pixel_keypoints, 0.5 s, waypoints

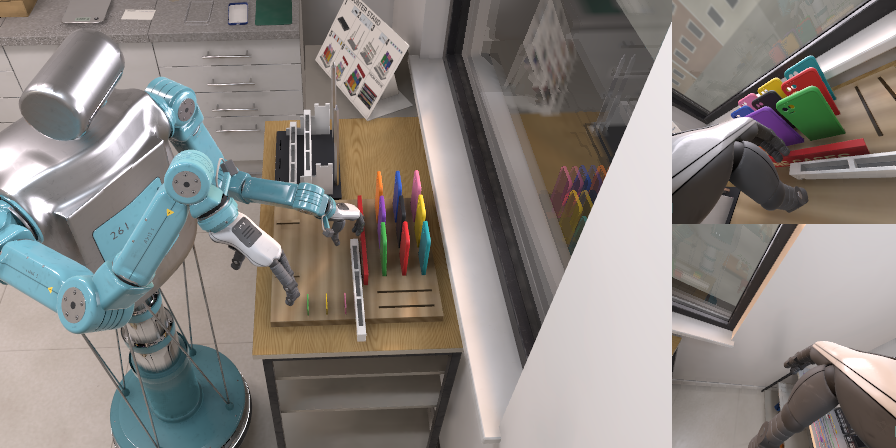R -120 91 1071, 1 67 75, 84 40 -36, 96, tips 15 -12 123, 21 106 124, 4 106 125. L 31 33 1770, 3 68 73, -81 44 -38, 51, tips 15 -14 125, 21 -79 126, 4 -79 126. Base. Camera 1466, 0 -67 -75

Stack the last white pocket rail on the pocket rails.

L522523455501567460524568452t500498500i501501499m500501500 B500500500
